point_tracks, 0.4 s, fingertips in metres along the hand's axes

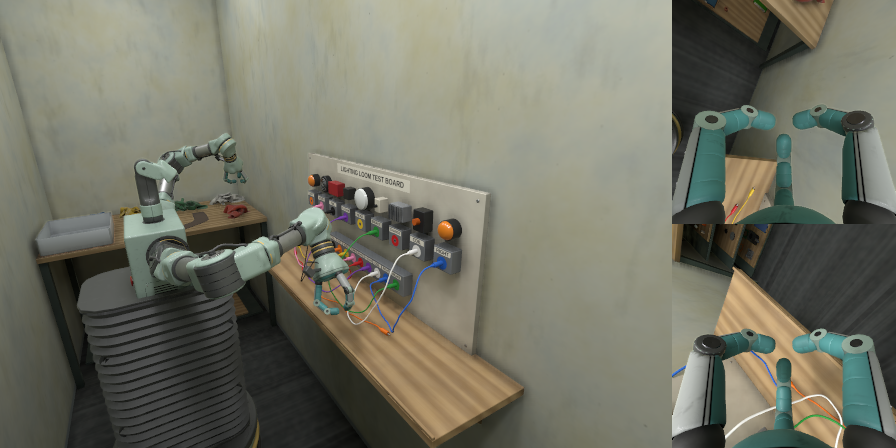R 21 219 938, 34 91 -23, -40 36 84, 22, tips 0 -19 132, 17 9 133, -17 10 132. L -477 -213 1838, 4 59 81, 0 -81 59, 23, tips 0 19 133, 16 -10 132, -17 -10 133. Base. Camera 640, -4 -95 -31
0: (327.7, 265.5, 0.966)
1: (347.2, 309.1, 0.920)
2: (340.1, 311.8, 0.956)
3 thumb: (0.000, -0.019, 0.132)
4 index: (0.017, 0.009, 0.133)
5 middle: (-0.017, 0.010, 0.132)
10: (231.4, 162.1, 1.741)
11: (238.6, 176.5, 1.851)
12: (237.3, 182.9, 1.826)
13 thumb: (0.000, 0.019, 0.133)
14 index: (0.016, -0.010, 0.132)
15 middle: (-0.017, -0.010, 0.133)
base: (0.000, 0.000, 0.000)

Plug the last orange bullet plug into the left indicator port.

0: (334.7, 297.8, 0.990)
1: (353.0, 342.2, 0.944)
2: (346.2, 343.5, 0.980)
3 thumb: (0.000, -0.020, 0.132)
5 middle: (-0.017, 0.009, 0.132)
10: (231.5, 162.1, 1.741)
11: (238.6, 176.4, 1.851)
12: (237.3, 182.9, 1.826)
13 thumb: (0.000, 0.020, 0.133)
